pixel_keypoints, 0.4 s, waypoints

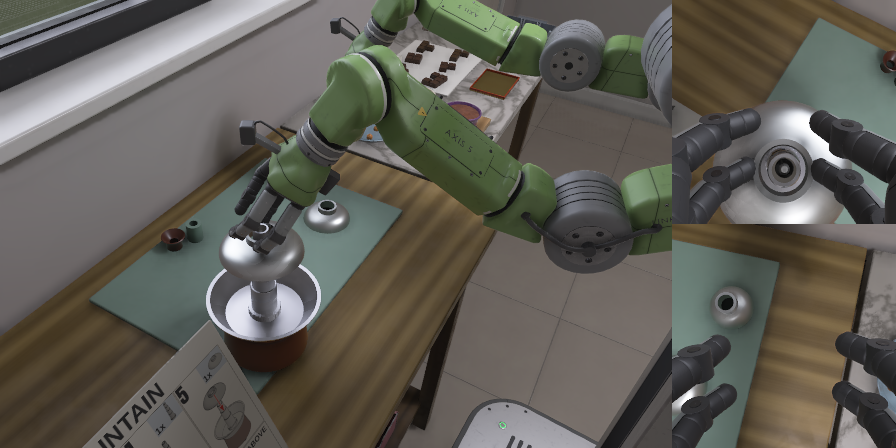R 7 -264 1198, -47 59 66, 27 -61 74, 67, tips 18 -42 147, 18 41 146, -18 41 146, -18 -41 146. L -113 1 782, -59 61 53, 2 -64 77, 30, tips 18 23 146, 18 -23 147, -18 -26 147, -18 26 147. Base. Camera 765, 5 -76 -64

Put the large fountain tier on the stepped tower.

R532239500497323498508293502t500500500i500500500m500500500r500500500 L465471557420531553415571551t500501500i500499500m500528490r500472490 B500500500
